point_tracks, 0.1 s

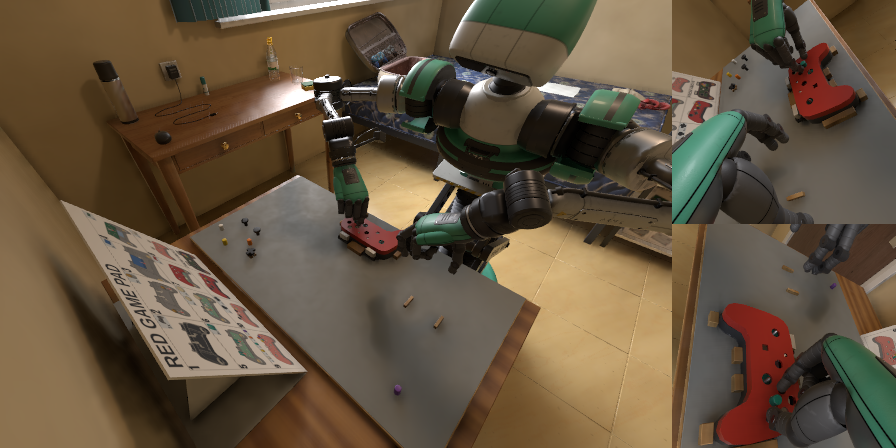R 53 -17 768, 2 74 67, 28 64 -72, 8, tips 15 30 124, 15 63 125, 6 44 69, -10 41 61, -22 40 55. L 184 67 591, 2 75 67, 83 36 -42, 78, tips 15 0 124, 24 -93 125, 6 -94 125, -10 -40 66, -21 -39 60. Base. Camera 564, -2 -74 -67
0: (357.0, 176.9, 0.688)
1: (353.9, 213.1, 0.779)
2: (357.5, 220.0, 0.758)
3: (0.015, 0.030, 0.124)
4: (0.015, 0.063, 0.125)
5: (0.006, 0.044, 0.069)
6: (-0.010, 0.041, 0.061)
7: (-0.022, 0.040, 0.055)
10: (441.7, 209.7, 0.511)
11: (453.2, 267.2, 0.570)
12: (405.3, 247.2, 0.612)
13: (0.015, 0.000, 0.124)
14: (0.024, -0.093, 0.125)
15: (0.006, -0.094, 0.125)
16: (-0.010, -0.040, 0.066)
17: (-0.021, -0.039, 0.060)
base: (0.000, 0.000, 0.000)

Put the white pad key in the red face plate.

0: (356.3, 173.5, 0.682)
1: (353.3, 210.4, 0.773)
2: (356.9, 217.4, 0.752)
5: (0.006, 0.044, 0.071)
6: (-0.010, 0.041, 0.062)
7: (-0.021, 0.039, 0.057)
10: (441.7, 209.7, 0.511)
11: (453.4, 267.3, 0.570)
12: (405.1, 247.2, 0.612)
15: (0.006, -0.093, 0.125)
